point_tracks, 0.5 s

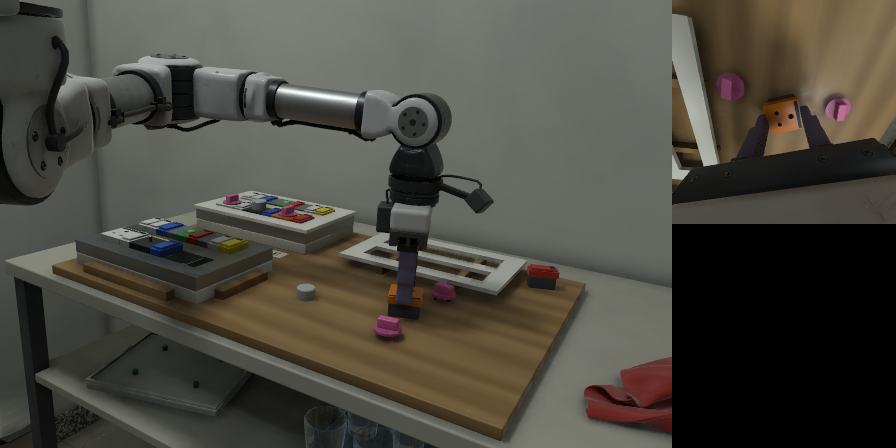R 95 86 771, -5 96 27, -20 26 -95, 44. Base. Camera 339, 5 -96 -27
0: (412.8, 200.0, 0.738)
1: (407.1, 277.9, 0.801)
2: (403.1, 295.2, 0.740)
base: (0.000, 0.000, 0.000)

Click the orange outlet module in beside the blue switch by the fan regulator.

0: (413.8, 180.2, 0.732)
1: (407.4, 261.6, 0.790)
2: (404.4, 275.1, 0.738)
